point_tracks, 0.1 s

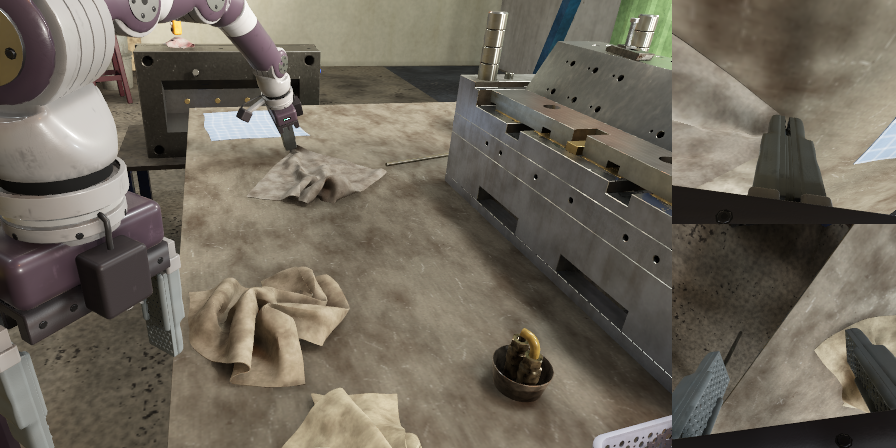R -158 105 348, -4 88 47, 52 -38 76, 94. L -113 -197 1235, 12 63 76, -37 -69 63, 2. Camera 1198, 4 -88 -47
0: (68.3, 220.7, 0.292)
1: (21.2, 433.5, 0.305)
2: (168.4, 330.9, 0.392)
10: (278.4, 101.7, 1.143)
11: (287.2, 139.4, 1.242)
12: (289.9, 144.7, 1.228)

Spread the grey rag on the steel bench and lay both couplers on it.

0: (68.1, 220.5, 0.292)
1: (21.3, 433.2, 0.305)
2: (168.4, 330.6, 0.392)
10: (277.7, 102.9, 1.147)
11: (285.5, 138.6, 1.250)
12: (290.2, 147.4, 1.227)
